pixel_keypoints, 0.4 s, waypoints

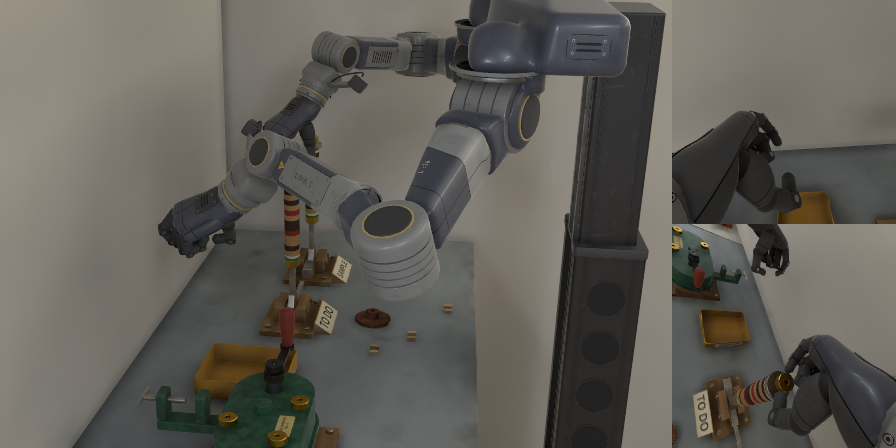R -81 -91 1675, 0 94 35, -79 21 -57, 16, tips 17 25 107, 17 69 107, 6 43 74, -10 40 65, -22 40 58. L -215 33 1448, -9 64 76, 99 -4 15, 24, tips 16 -19 106, 17 -74 108, 7 -43 74, -10 -40 66, -21 -39 59. Base. Camera 782, 1 -94 -34

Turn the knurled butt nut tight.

R453328499456421503452430493t500500500i500499501m500500500r500500501l501500501 L360456499378530500347532499t500500500i500499500m500500500r500499499l500500500 B500501500
